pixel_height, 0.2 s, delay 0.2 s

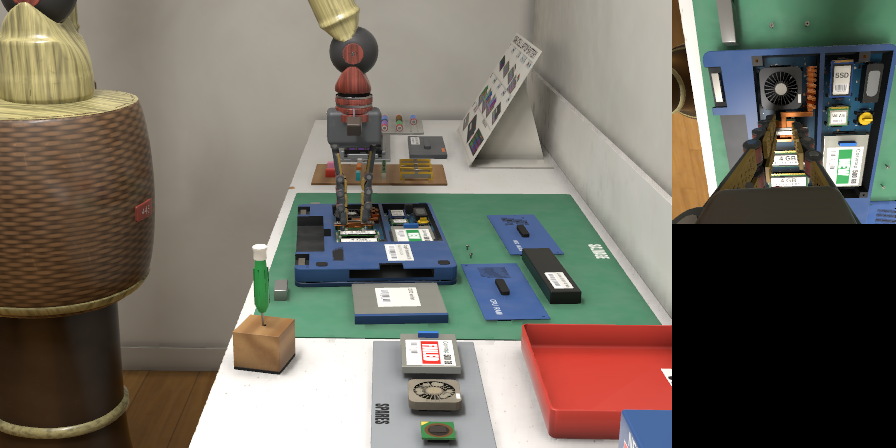R 28 465 1670, 0 100 0, 100 0 3, 23. Base. Camera 511, 0 28 96, 100 1 0

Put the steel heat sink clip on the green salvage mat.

R354206052500500500487 B500500500
